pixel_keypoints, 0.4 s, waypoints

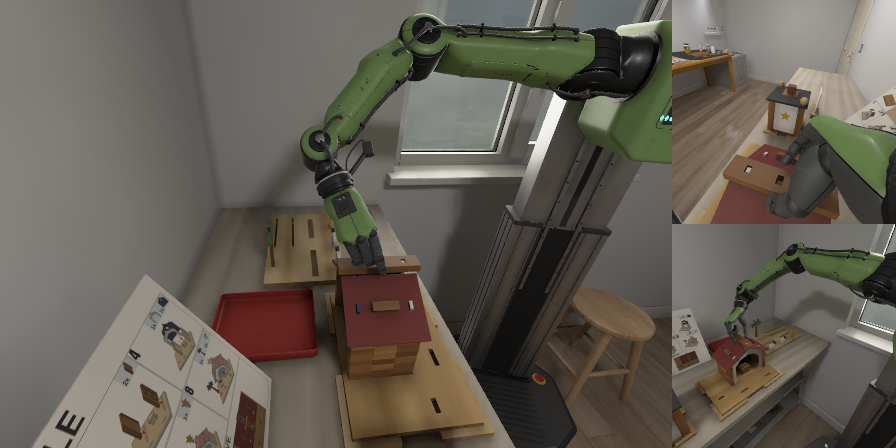R 75 63 540, 41 77 49, 11 49 -86, 26, tips 15 18 124, 15 76 126, 7 43 74, -10 40 66. Base. Camera 536, 4 -87 -50

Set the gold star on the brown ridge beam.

R510446465540518464546536470t500501500i500499500m500500500r500500501 B500500500
